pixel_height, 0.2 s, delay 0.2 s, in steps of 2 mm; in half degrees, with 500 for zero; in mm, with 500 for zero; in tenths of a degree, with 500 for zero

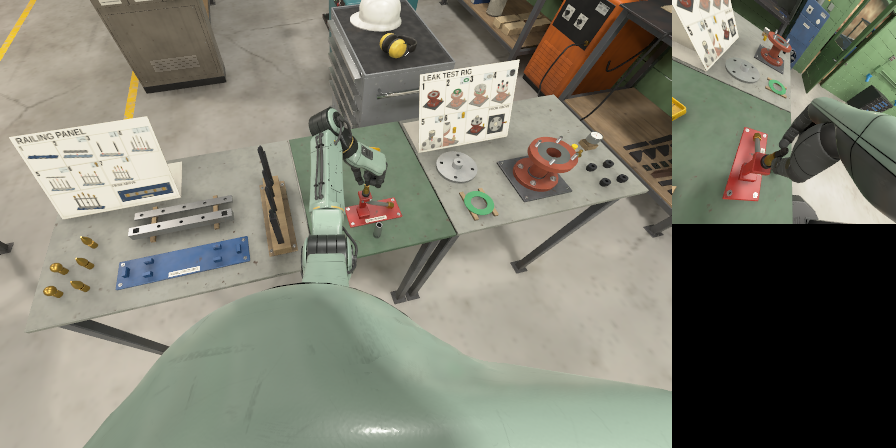R 100 733 602, 0 100 1, 100 0 -7, 8, tips 20 36 149, 21 76 150, 8 52 89, -13 49 80. Base. Camera 1791, 0 86 52, 100 0 0

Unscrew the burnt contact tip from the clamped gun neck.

R367180529499500500496t500504500i500496500m500500500r500499500 B500500500
